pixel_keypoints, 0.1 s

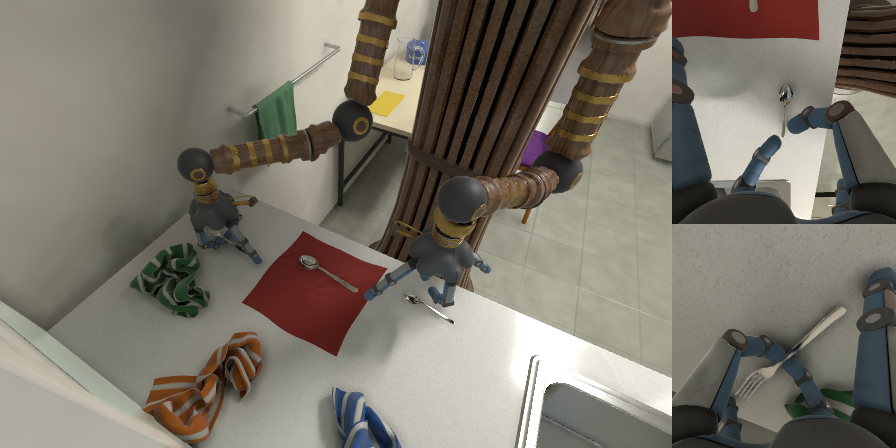R -332 49 1012, 0 67 74, -57 61 -55, 3, tips 0 -11 162, 136 0 166, 0 11 162, -137 0 165. L 217 145 798, 0 66 75, -25 -73 64, 20, tips 0 20 163, 146 0 157, 0 -19 163, -146 0 157. Camera 1701, 0 -67 -75

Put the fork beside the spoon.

R378481497391519495387524500t500503498i494500504m500496497r507500505 L602545500586578503594603497t500500500i500500500m500500500r500500500
